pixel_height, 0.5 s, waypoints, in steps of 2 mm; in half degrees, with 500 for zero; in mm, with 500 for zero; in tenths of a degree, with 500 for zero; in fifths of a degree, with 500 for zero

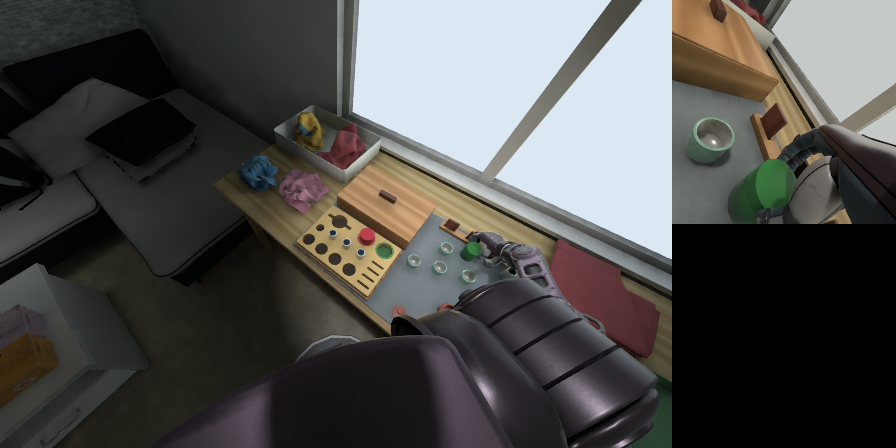R 482 702 347, 0 99 12, -1 -12 99, 45, tips 13 10 104, 20 68 105, 5 67 105, -8 36 47, -18 35 42. Base. Head -21 57. Camera 1510, 0 84 54, 100 0 0

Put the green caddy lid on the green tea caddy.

R474248402490500500485t499519497i499491499m500489497r500499500l500500500 E501500
